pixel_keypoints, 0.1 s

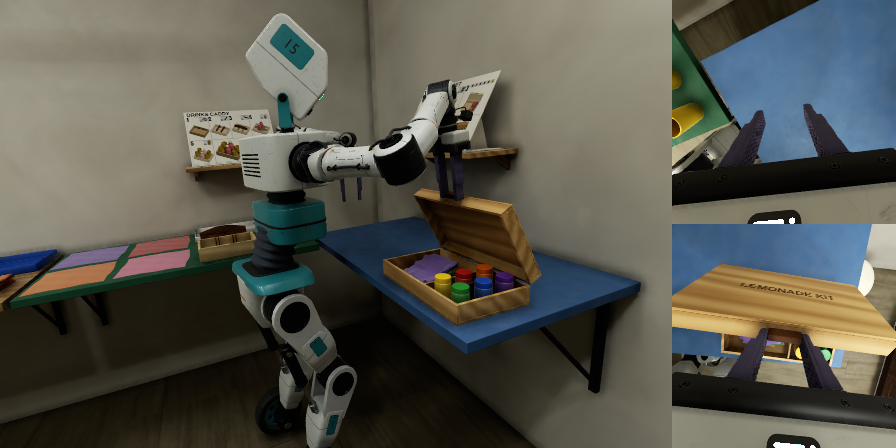R 312 -80 934, 19 94 27, 34 20 -92, 50. L 72 -117 1566, 7 97 23, 99 -10 10, 60. Base. Camera 1234, -8 -97 -23

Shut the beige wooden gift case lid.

R605392497603457491617461501 L513420500 B500500500
